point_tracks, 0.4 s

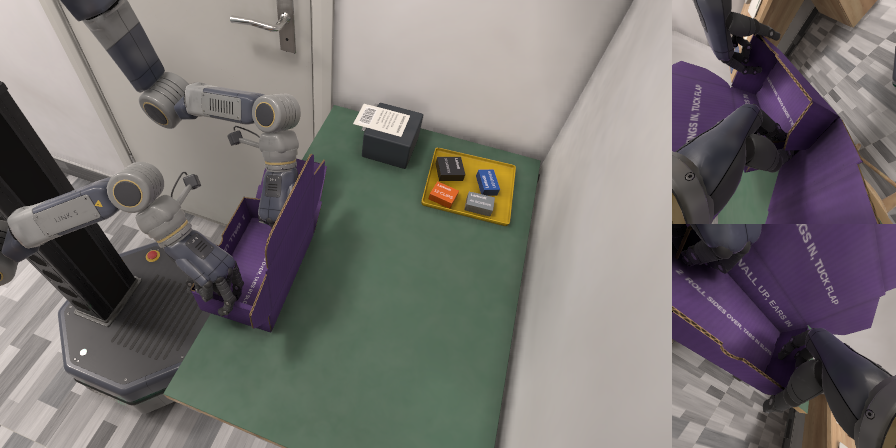R -212 129 818, -7 81 59, 94 25 -23, 48, tips 15 -6 124, 23 73 126, 6 40 64, -13 73 121, -21 37 55. L -97 9 935, 30 58 76, 32 -81 49, 0, tips 16 -38 124, 21 -51 126, 4 -49 125, -12 -45 120, -27 -48 108. Base. Camera 1605, 2 -59 -81
0: (210.3, 242.5, 0.747)
1: (200.0, 289.6, 0.826)
2: (233.4, 300.3, 0.810)
3: (0.015, -0.006, 0.124)
4: (0.023, 0.073, 0.126)
5: (0.006, 0.040, 0.064)
6: (-0.013, 0.073, 0.121)
7: (-0.021, 0.037, 0.055)
10: (263.5, 190.3, 0.844)
11: (289.6, 223.4, 0.940)
12: (286.0, 231.4, 0.930)
13: (0.016, -0.038, 0.124)
14: (0.021, -0.051, 0.126)
15: (0.004, -0.049, 0.125)
16: (-0.012, -0.045, 0.120)
17: (-0.027, -0.048, 0.108)
base: (0.000, 0.000, 0.000)

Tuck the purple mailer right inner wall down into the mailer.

0: (214.3, 243.9, 0.767)
1: (198.4, 297.8, 0.826)
2: (231.3, 306.8, 0.813)
3: (0.015, -0.004, 0.124)
4: (0.018, 0.074, 0.125)
5: (0.006, 0.040, 0.063)
6: (-0.007, 0.085, 0.121)
7: (-0.020, 0.037, 0.055)
10: (264.1, 193.2, 0.849)
11: (289.5, 225.6, 0.946)
12: (285.8, 233.5, 0.937)
13: (0.016, -0.068, 0.109)
14: (0.019, -0.030, 0.116)
15: (0.004, -0.047, 0.124)
16: (-0.011, -0.041, 0.118)
17: (-0.028, -0.048, 0.109)
